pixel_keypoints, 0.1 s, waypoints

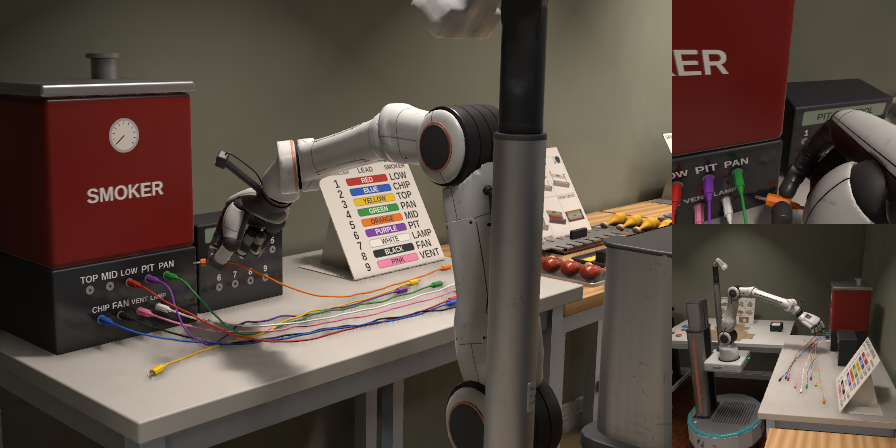R -230 77 1717, -51 85 16, -14 -26 96, 0, tips 25 52 155, 26 79 156, 10 64 89, -14 61 80, -31 59 72. Base. Camera 522, 0 -98 -18

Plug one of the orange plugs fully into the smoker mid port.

R395479482364565489365560489t501508496i501494497m500500500r499500501l501500501 B500499500
